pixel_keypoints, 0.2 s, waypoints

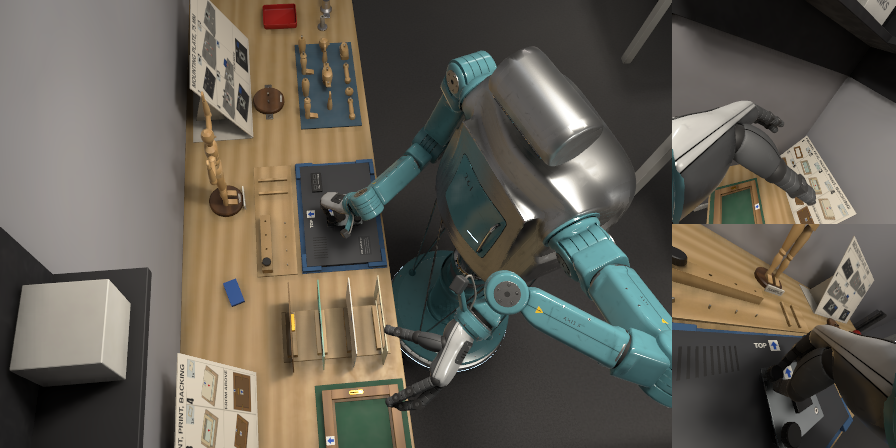R -10 -19 1726, -1 44 90, -74 -60 29, 5, tips 9 33 123, 16 61 125, 6 45 63. L 94 236 982, -88 17 44, -1 -94 34, 96, tips 15 12 123, 21 -106 124, 4 -106 125. Base. Camera 1591, 3 -44 -90

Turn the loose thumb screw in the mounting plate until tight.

R496460499497492499494488498t515530487i505471486m500500500 L625702500554657500557763500 B500500500
